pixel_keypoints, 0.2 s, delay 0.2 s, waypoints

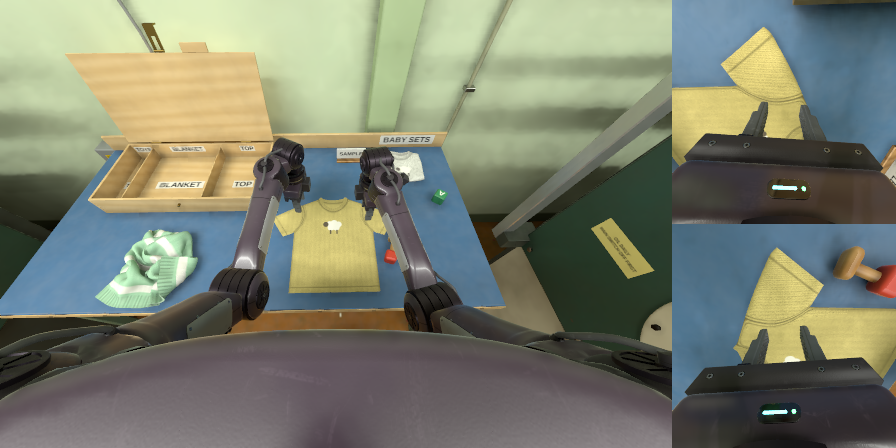R 101 -45 741, 0 54 84, 12 84 -53, 45. L -123 -72 759, 1 53 85, 9 -84 53, 45. Base. Head 0 57. Camera 665, 0 -54 -84

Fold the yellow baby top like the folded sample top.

R525462457518486463525509463 L461428509470454507462476509 B500501500
